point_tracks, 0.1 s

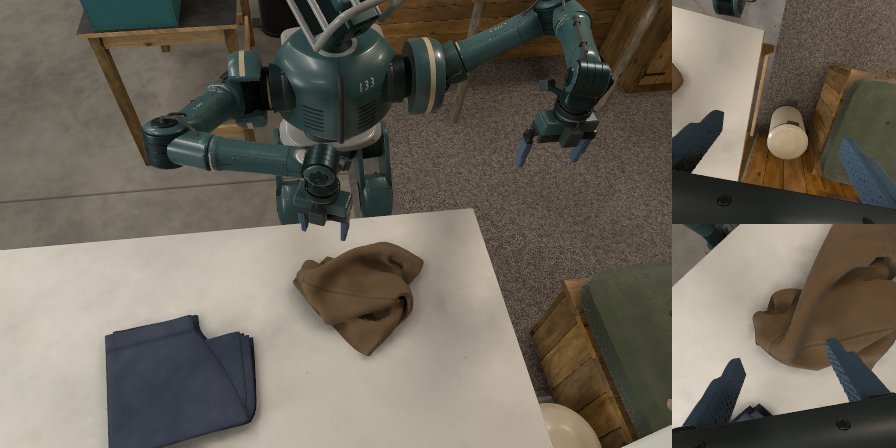R -25 12 1084, 1 58 82, 96 23 -17, 78. L 453 -141 1072, 0 58 82, 99 -10 7, 110. Base. Camera 1086, 0 -58 -82
0: (321.8, 194.0, 0.986)
1: (302.0, 223.3, 1.092)
2: (345.0, 233.9, 1.075)
10: (568.0, 114.8, 0.974)
11: (575.8, 154.5, 1.076)
12: (517.3, 159.8, 1.067)
base: (0.000, 0.000, 0.000)

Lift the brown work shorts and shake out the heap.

0: (305.1, 203.1, 1.003)
1: (289.6, 228.8, 1.112)
2: (326.1, 243.1, 1.091)
10: (568.0, 114.9, 0.974)
11: (575.8, 154.6, 1.076)
12: (517.3, 159.8, 1.067)
